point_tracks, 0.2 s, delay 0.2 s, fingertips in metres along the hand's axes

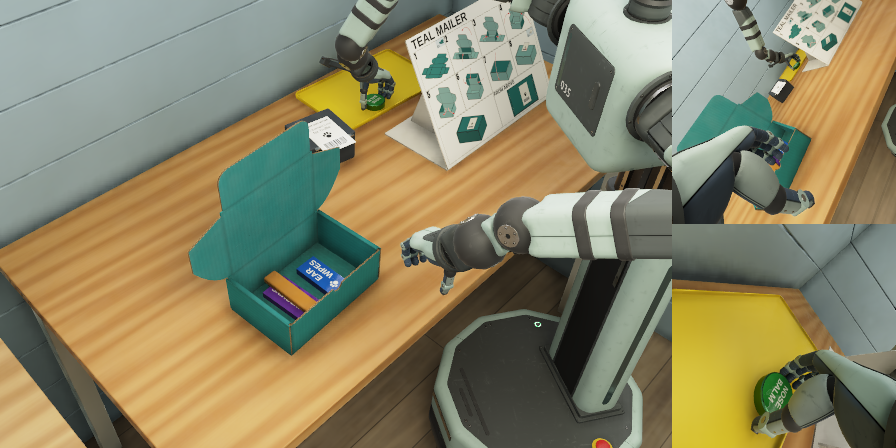R 92 -310 1724, 1 71 70, 64 -54 54, 58, tips 13 4 106, 17 75 106, 4 73 106, -11 73 102. L 150 75 1081, -1 68 73, 46 65 -60, 55, tips 12 -6 104, 18 -73 105, 3 -73 105, -10 -73 102. Base. Camera 1010, 0 -71 -70
0: (373.4, 55.3, 1.640)
1: (362.2, 104.9, 1.703)
2: (381.5, 91.0, 1.745)
3 thumb: (0.013, 0.004, 0.106)
4 index: (0.017, 0.075, 0.106)
5 middle: (0.004, 0.073, 0.106)
6 ring: (-0.011, 0.073, 0.102)
10: (441.0, 218.3, 0.994)
11: (444.7, 288.7, 1.058)
12: (418.5, 255.2, 1.104)
13 thumb: (0.012, -0.006, 0.104)
14 index: (0.018, -0.073, 0.105)
15 middle: (0.003, -0.073, 0.105)
16 ring: (-0.010, -0.073, 0.102)
base: (0.000, 0.000, 0.000)

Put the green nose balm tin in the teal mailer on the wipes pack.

0: (373.4, 56.2, 1.642)
1: (363.1, 105.1, 1.707)
2: (380.6, 92.5, 1.745)
3 thumb: (0.013, 0.007, 0.105)
4 index: (0.018, 0.069, 0.106)
5 middle: (0.003, 0.073, 0.105)
6 ring: (-0.011, 0.066, 0.102)
10: (441.1, 218.4, 0.993)
11: (444.8, 288.7, 1.058)
12: (418.6, 255.1, 1.104)
13 thumb: (0.012, -0.005, 0.104)
14 index: (0.017, -0.073, 0.105)
